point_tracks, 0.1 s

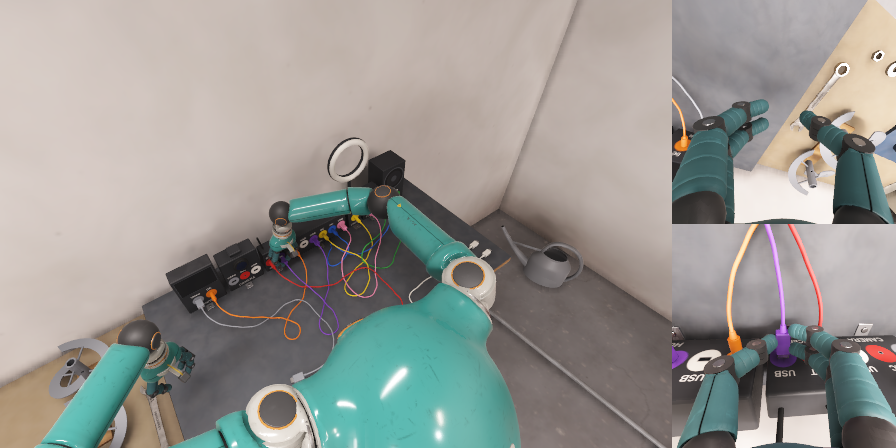R -177 122 1203, -8 65 75, -78 43 -45, 11, tips 0 -15 145, 12 13 146, -12 12 146. L -390 373 856, -5 65 76, -52 63 -57, 34, tips 0 26 145, 12 -25 146, -12 -25 146. Base. Camera 994, -6 -69 -72
0: (281.8, 236.9, 1.112)
1: (286.9, 256.7, 1.209)
2: (279.3, 260.9, 1.196)
3: (0.000, -0.015, 0.145)
4: (0.012, 0.013, 0.146)
5: (-0.012, 0.012, 0.146)
10: (158.1, 358.8, 0.765)
11: (165.8, 386.4, 0.841)
12: (183.1, 366.8, 0.872)
13: (0.000, 0.026, 0.145)
14: (0.012, -0.025, 0.146)
15: (-0.012, -0.025, 0.146)
base: (0.000, 0.000, 0.000)

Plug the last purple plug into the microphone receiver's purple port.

0: (280.9, 235.5, 1.117)
1: (284.7, 255.9, 1.212)
2: (279.6, 258.8, 1.203)
3: (0.000, 0.010, 0.132)
4: (0.012, -0.009, 0.136)
5: (-0.012, -0.009, 0.136)
10: (158.1, 358.7, 0.765)
11: (165.8, 386.3, 0.841)
12: (183.0, 366.7, 0.872)
13: (0.000, 0.026, 0.146)
